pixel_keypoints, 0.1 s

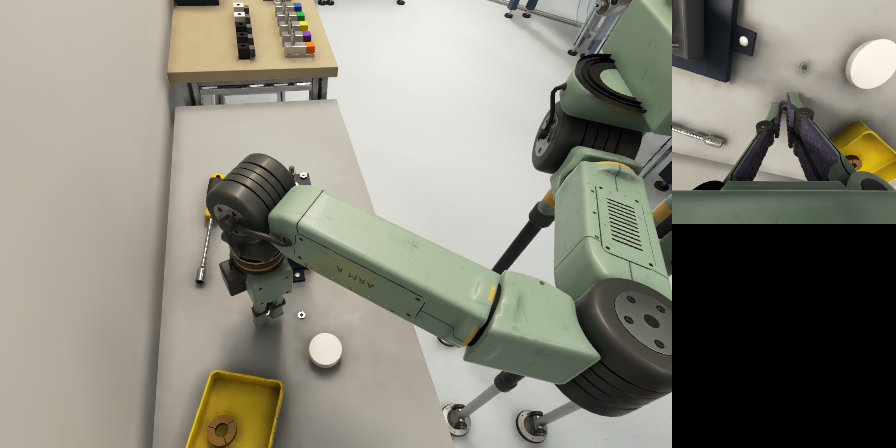R -106 125 597, -9 62 78, 50 71 -50, 7. Base. Camera 584, 8 -62 -78

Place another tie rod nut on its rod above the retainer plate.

R422528428424593438431611441 B500500500
